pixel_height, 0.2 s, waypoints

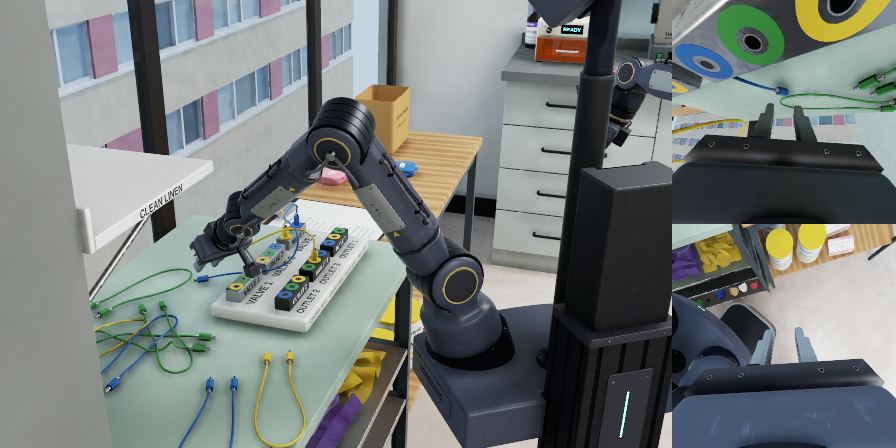R 544 576 1632, -32 93 19, 50 0 87, 30. L -275 730 1469, -44 72 53, -77 0 -64, 28. Base. Camera 788, 0 40 92, 100 1 0

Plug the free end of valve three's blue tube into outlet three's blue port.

R585164212 L205262058500499500504 B500500500
